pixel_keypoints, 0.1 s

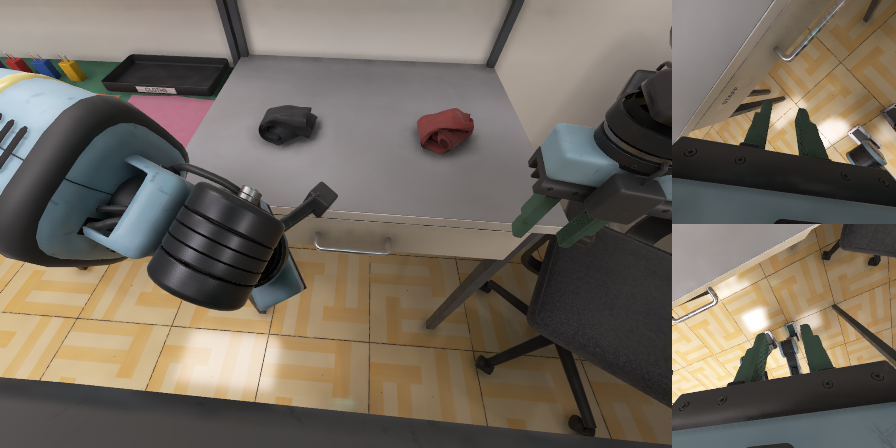R 245 8 325, 0 57 82, 96 23 -15, 40. L -77 47 403, 2 15 99, 44 89 -15, 30. Base. Head 5 55. Camera 503, 0 -57 -82

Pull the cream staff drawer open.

R796387500 L450555563471574550461527544 B500500500 E499500
